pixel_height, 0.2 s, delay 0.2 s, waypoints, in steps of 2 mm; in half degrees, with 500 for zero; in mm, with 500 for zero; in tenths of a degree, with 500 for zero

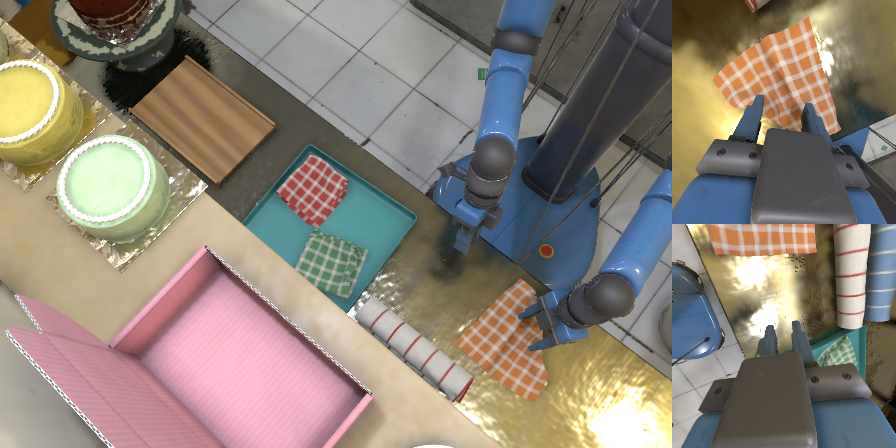R 206 1127 348, -10 91 -41, -64 -38 -67, 24. L 334 1186 174, -35 93 -12, -20 5 98, 55. Base. Camera 2078, -5 94 33, 100 5 0

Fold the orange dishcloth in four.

R469266468500499495500 L535343451494525486495 B500500500
